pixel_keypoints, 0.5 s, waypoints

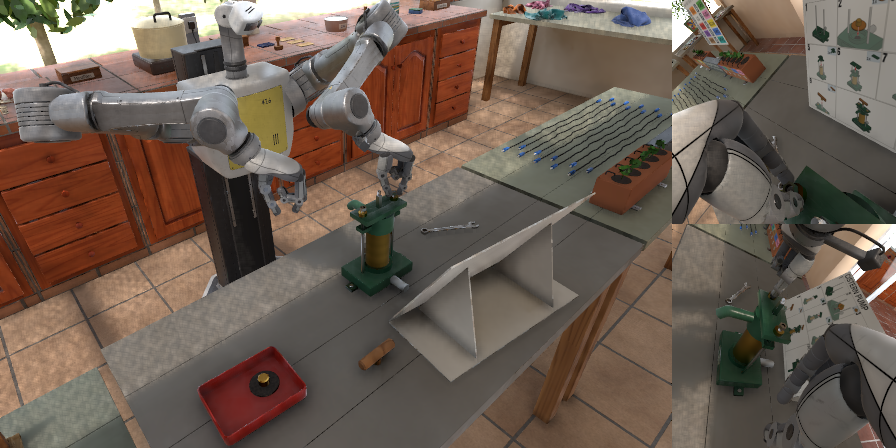R -103 -34 934, 3 82 57, 98 -12 13, 11, tips 15 31 134, 16 70 135, 7 47 80, -11 43 71. L 137 -80 1055, 3 82 57, -96 18 -21, 2, tips 16 -37 134, 17 -63 136, 7 -47 80, -11 -44 71. Base. Camera 765, -3 -82 -57

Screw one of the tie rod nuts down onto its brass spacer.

R444396500441475500458473501t500499499i500501500m500500500r500500499 L560377500554447505560449495t501487495i503516494m500500494r500500495 B500500500
